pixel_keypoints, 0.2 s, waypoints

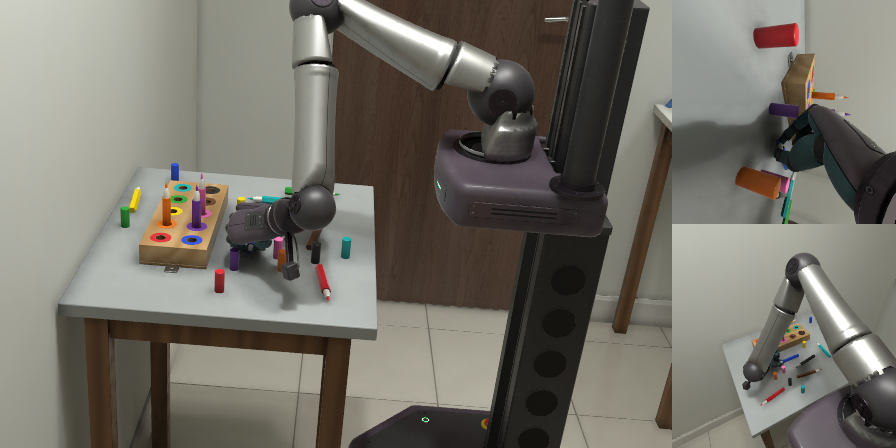R -159 43 1666, -3 31 95, -100 -8 0, 0, tips 15 35 125, 16 58 126, 6 43 74, -10 40 66, -21 39 59. Base. Camera 790, 8 -90 -44

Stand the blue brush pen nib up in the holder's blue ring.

R407480495419518494406515494t502509497i502490496m500500497r500500497l501500497 B500500500
